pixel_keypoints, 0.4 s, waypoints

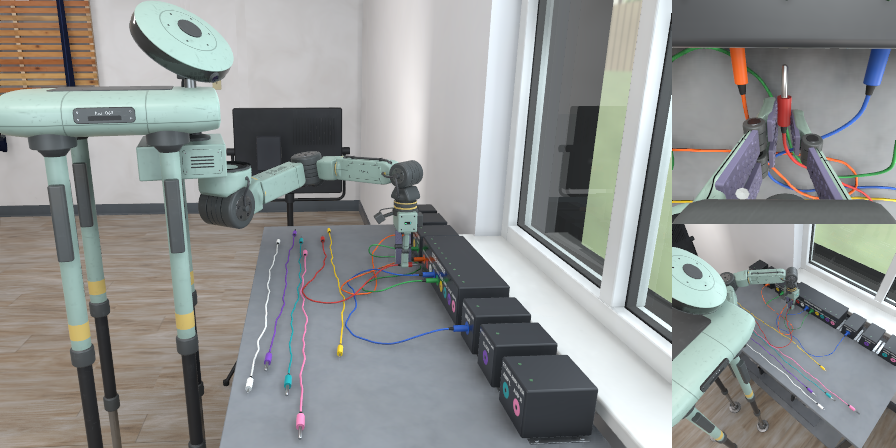R 191 101 1568, 1 96 29, 6 29 -96, 13. Base. Camera 597, 0 -96 -29

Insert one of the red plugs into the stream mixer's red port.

R576491500574550496575554504
